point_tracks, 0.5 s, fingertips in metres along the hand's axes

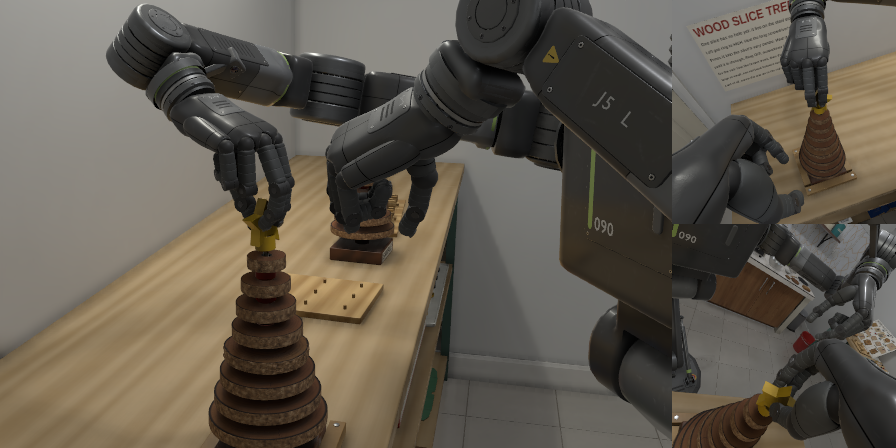R -78 -8 791, 17 97 16, 77 -4 -63, 9, tips 15 36 124, 23 60 125, 6 59 124, -11 43 56, -22 42 50. L 38 -3 664, 6 77 64, 99 5 -15, 20, tips 15 -22 124, 15 -71 126, 7 -43 74, -10 -40 66, -22 -39 60. Base. Camera 432, 1 -96 -27
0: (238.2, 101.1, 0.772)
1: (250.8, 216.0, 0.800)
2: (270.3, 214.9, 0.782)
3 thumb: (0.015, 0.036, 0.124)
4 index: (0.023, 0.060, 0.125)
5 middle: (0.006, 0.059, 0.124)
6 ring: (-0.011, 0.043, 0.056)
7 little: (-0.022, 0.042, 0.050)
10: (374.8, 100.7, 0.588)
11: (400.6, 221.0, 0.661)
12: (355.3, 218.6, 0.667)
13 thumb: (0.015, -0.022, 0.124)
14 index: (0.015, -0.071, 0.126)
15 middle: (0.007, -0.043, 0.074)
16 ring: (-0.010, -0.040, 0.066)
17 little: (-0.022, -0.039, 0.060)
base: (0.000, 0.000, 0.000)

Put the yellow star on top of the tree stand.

0: (238.2, 106.0, 0.773)
1: (253.8, 220.4, 0.799)
2: (267.3, 219.7, 0.786)
3 thumb: (0.017, 0.062, 0.113)
4 index: (0.021, 0.047, 0.120)
5 middle: (0.005, 0.048, 0.119)
10: (375.0, 100.7, 0.588)
11: (400.8, 221.2, 0.661)
12: (355.6, 218.8, 0.667)
